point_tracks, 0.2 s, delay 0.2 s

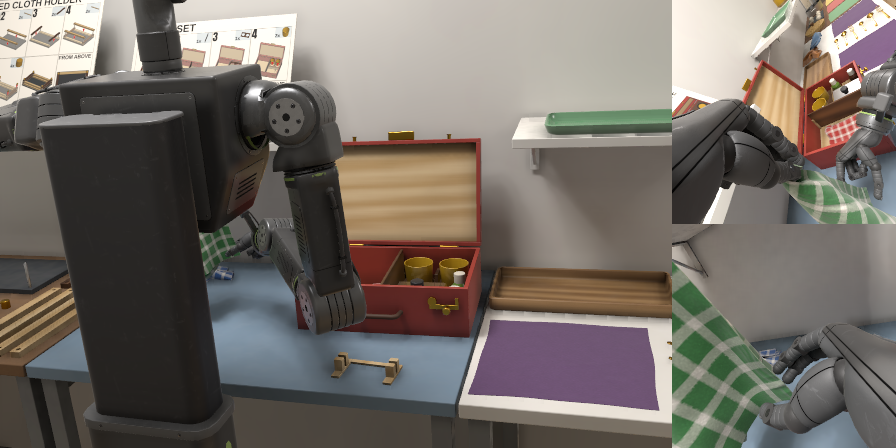R -222 56 1632, -78 42 46, 35 -30 88, 28, tips 13 18 104, 20 60 105, 5 59 105, -9 34 55, -18 32 50. L -288 -148 1570, 29 91 31, -95 31 -3, 0, tips 12 -33 105, 21 -38 104, 5 -42 106, -9 -36 47, -18 -35 43. Base. Camera 1468, -8 -95 -29
0: (274.5, 225.6, 1.577)
1: (228.4, 252.4, 1.610)
2: (239.0, 245.0, 1.653)
3: (0.013, 0.018, 0.104)
4: (0.020, 0.060, 0.105)
5: (0.005, 0.059, 0.105)
6: (-0.009, 0.034, 0.055)
7: (-0.018, 0.032, 0.050)
10: (178.2, 98.3, 1.533)
11: (193.7, 154.3, 1.570)
12: (202.8, 151.4, 1.570)
13: (0.012, -0.033, 0.105)
14: (0.021, -0.038, 0.104)
15: (0.005, -0.042, 0.106)
16: (-0.009, -0.036, 0.047)
17: (-0.018, -0.035, 0.043)
base: (0.000, 0.000, 0.000)

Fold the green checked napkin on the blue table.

0: (274.5, 225.6, 1.577)
1: (229.8, 251.5, 1.616)
2: (237.7, 245.9, 1.648)
3: (0.013, 0.024, 0.104)
4: (0.020, 0.053, 0.105)
5: (0.005, 0.050, 0.105)
6: (-0.009, 0.034, 0.056)
7: (-0.017, 0.032, 0.049)
13: (0.015, -0.058, 0.094)
14: (0.017, -0.030, 0.100)
15: (0.004, -0.030, 0.100)
